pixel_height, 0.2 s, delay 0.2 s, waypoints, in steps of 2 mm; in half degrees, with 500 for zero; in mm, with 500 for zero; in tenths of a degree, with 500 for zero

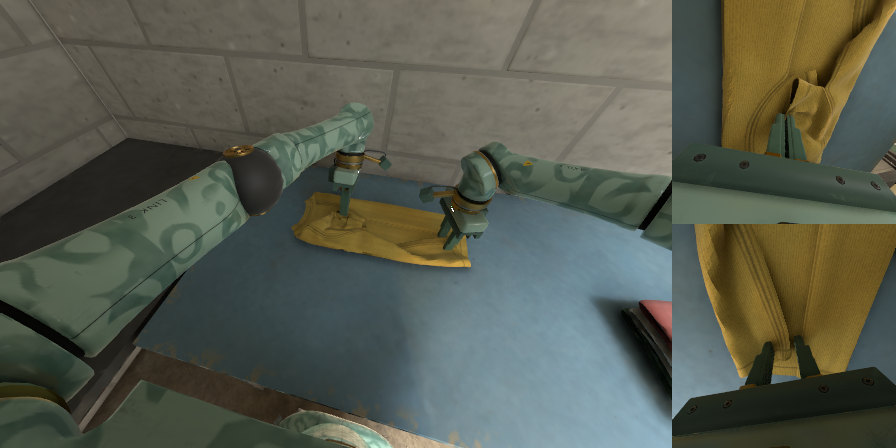R 270 461 349, 0 100 0, -5 0 100, 29. L 22 445 435, -7 95 -30, -22 -31 -92, 2. Base. Camera 1298, 0 76 65, 100 0 0

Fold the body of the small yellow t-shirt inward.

R445239419500500500488 L343209426501500500498 B500500500
